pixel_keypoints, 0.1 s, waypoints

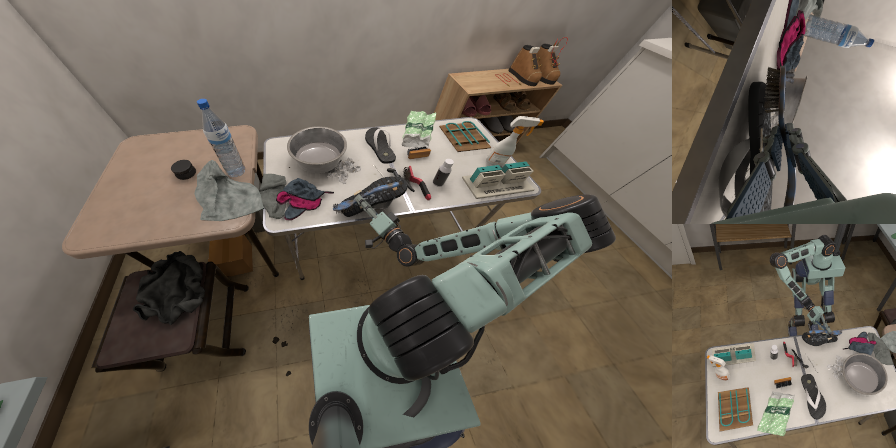R 95 -87 850, -49 -65 58, -51 -33 -80, 9. Base. Camera 729, 0 -56 -83

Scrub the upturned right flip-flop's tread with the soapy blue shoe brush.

R560479480539452478538448489 B500500500
